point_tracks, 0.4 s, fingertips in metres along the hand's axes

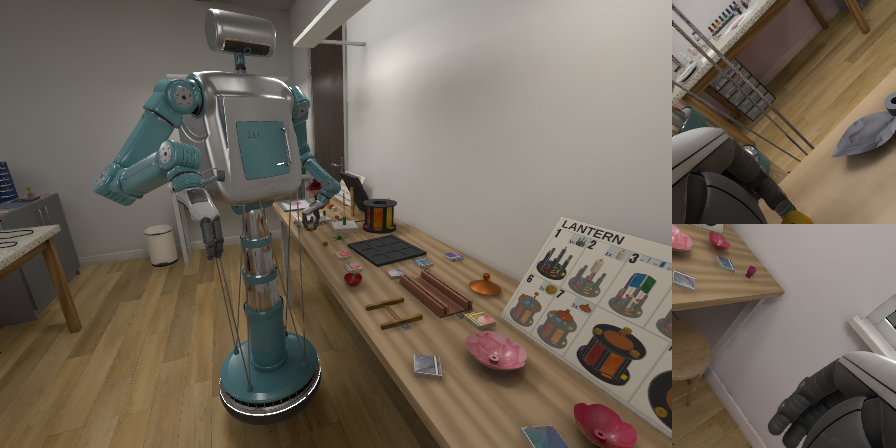R -275 56 683, 3 95 31, 58 24 -78, 30, tips 15 25 124, 21 69 125, 4 70 126. L -118 19 1467, 3 95 31, 95 -12 28, 9, tips 15 -30 124, 15 -64 126, 7 -44 65. Base. Camera 499, -3 -95 -31
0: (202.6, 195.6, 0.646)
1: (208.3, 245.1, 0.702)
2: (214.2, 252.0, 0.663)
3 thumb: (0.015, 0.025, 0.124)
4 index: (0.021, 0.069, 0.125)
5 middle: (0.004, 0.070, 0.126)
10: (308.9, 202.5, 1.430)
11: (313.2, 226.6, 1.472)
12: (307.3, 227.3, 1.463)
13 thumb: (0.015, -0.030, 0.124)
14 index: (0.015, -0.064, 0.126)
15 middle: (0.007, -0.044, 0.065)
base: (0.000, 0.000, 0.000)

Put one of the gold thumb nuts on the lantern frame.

0: (202.7, 195.5, 0.646)
1: (208.4, 245.0, 0.702)
2: (214.3, 251.9, 0.663)
3 thumb: (0.015, 0.024, 0.124)
10: (308.2, 180.1, 1.399)
11: (311.7, 205.4, 1.439)
12: (307.6, 205.9, 1.433)
13 thumb: (0.016, -0.042, 0.121)
14 index: (0.017, -0.050, 0.122)
15 middle: (0.007, -0.045, 0.064)
